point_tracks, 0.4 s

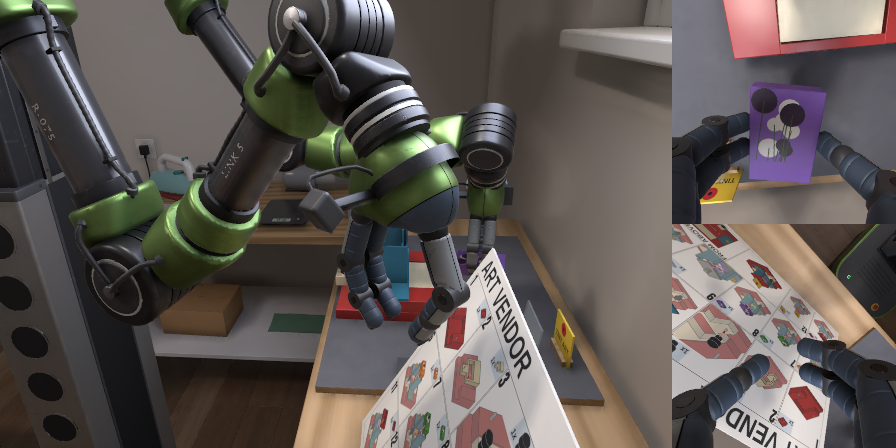R 54 76 406, 4 92 39, -66 -27 70, 23, tips 0 -21 145, 12 19 146, -12 19 146. L 248 58 834, 5 92 38, 32 -38 87, 49, tips 0 33 145, 12 -33 146, -12 -33 147. Base. Camera 506, -5 -92 -39
0: (400.6, 176.8, 0.360)
1: (419.3, 324.9, 0.391)
2: (380.6, 304.4, 0.421)
3: (0.000, -0.021, 0.145)
4: (0.012, 0.019, 0.146)
5: (-0.012, 0.019, 0.146)
10: (484.8, 190.5, 0.788)
11: (481.1, 248.4, 0.864)
12: (478.4, 266.0, 0.804)
13: (0.000, 0.033, 0.145)
14: (0.012, -0.033, 0.146)
15: (-0.012, -0.033, 0.147)
base: (0.000, 0.000, 0.000)

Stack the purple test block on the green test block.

0: (400.1, 176.5, 0.360)
1: (419.0, 324.5, 0.391)
2: (380.2, 304.0, 0.422)
3: (0.000, -0.021, 0.146)
4: (0.012, 0.020, 0.147)
5: (-0.012, 0.020, 0.147)
10: (429.5, 154.4, 0.807)
11: (439.2, 218.0, 0.864)
12: (414.9, 224.6, 0.841)
13: (0.000, 0.022, 0.143)
14: (0.012, -0.024, 0.145)
15: (-0.012, -0.023, 0.145)
